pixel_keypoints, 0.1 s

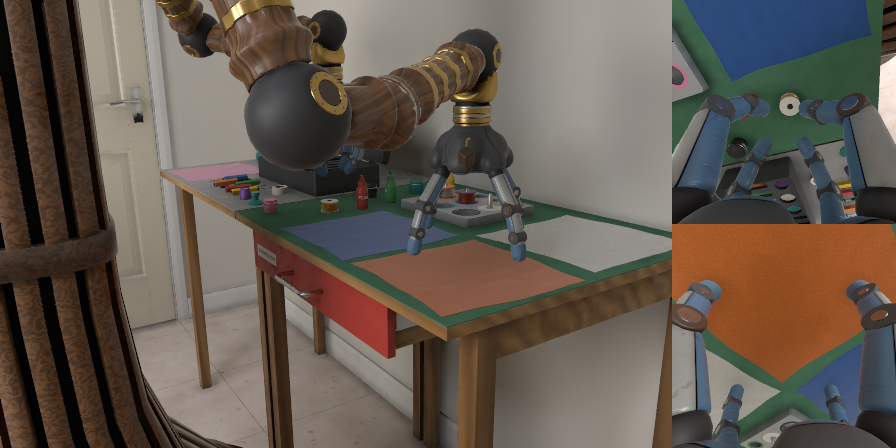R 220 16 974, 3 97 26, -49 -21 85, 195, tips 0 -110 179, 109 0 179, 0 109 179, -109 0 179. L -7 -130 1296, 4 97 26, -54 24 -81, 60, tips 0 40 179, 40 1 179, 0 -39 179, -39 0 179. Base. Camera 1134, -3 -97 -26

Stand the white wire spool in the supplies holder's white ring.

R633406500679537500591493500 L490353508482438510501430506t500500500i500500500m500500500r499500500
